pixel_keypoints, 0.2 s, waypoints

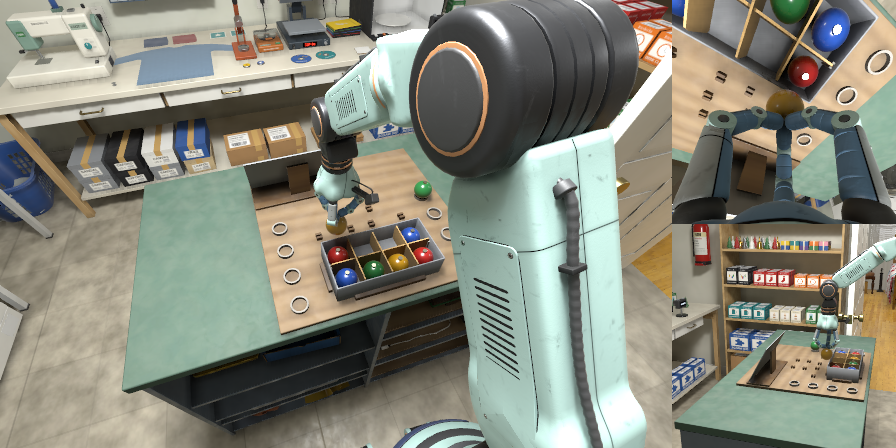R 2 -18 719, 0 65 76, -95 24 -20, 4, tips 0 -10 133, 9 5 132, -9 5 133. Base. Camera 1536, 0 -65 -76

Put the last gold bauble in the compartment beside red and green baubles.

R523438484524495485517498487t500507495i492495494m508494493
